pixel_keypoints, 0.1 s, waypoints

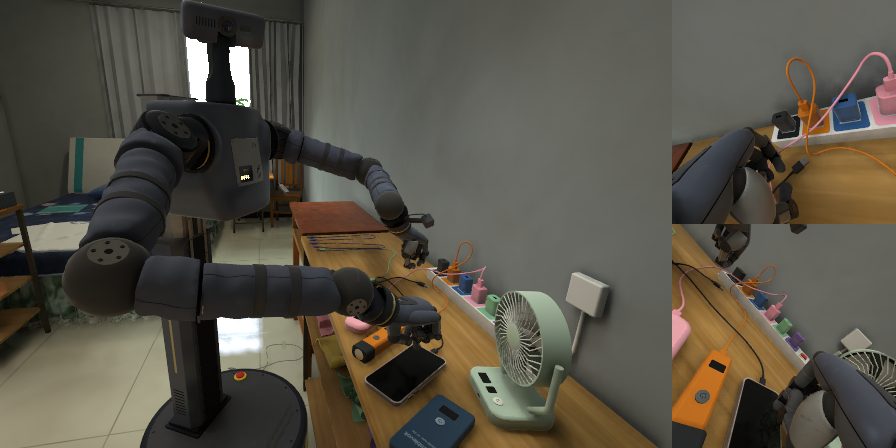R 153 228 629, 28 89 36, 81 -42 40, 0, tips 21 44 80, 17 46 124, 6 43 75, -10 40 66, -21 34 61. L 224 125 946, 2 97 25, -73 18 -65, 5, tips 18 -33 106, 18 -61 108, 6 -43 75, -10 -40 66, -22 -39 59. Base. Camera 442, 3 -96 -28

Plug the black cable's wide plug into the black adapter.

R566601499t500500500i500501501m500500500r500500500l500500500 L580508519575570515582565521t500500499i500500500m500500500r500500499l501500500 B500500500
